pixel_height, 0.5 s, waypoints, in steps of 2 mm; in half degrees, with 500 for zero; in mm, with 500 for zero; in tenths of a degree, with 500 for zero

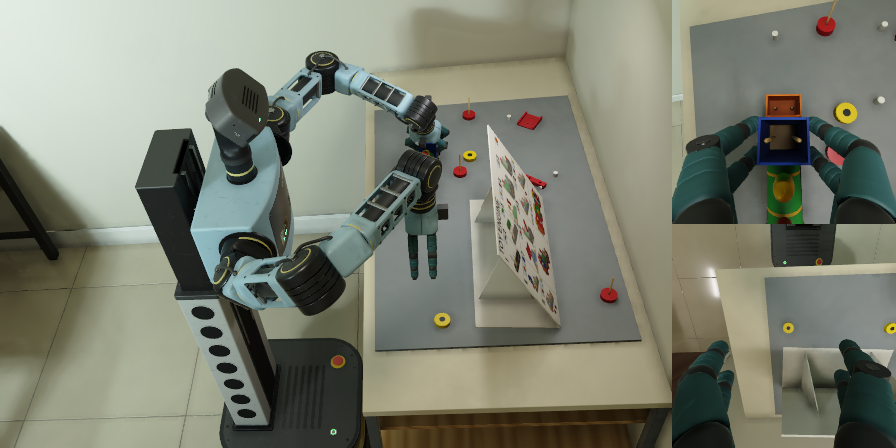R 39 1138 985, 0 100 0, 6 0 100, 112, tips 19 -66 131, 19 66 131, -19 66 131, -19 -66 131. L 94 1335 1548, 11 87 48, 97 1 -24, 44, tips 19 30 130, 19 -31 131, -19 -30 131, -19 30 131. Base. Camera 2213, -9 72 68, 99 13 0

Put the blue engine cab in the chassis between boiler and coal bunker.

R422248537500500500500 L428141438499500499514t500506500i500493500m500493500r500506500 B500500500
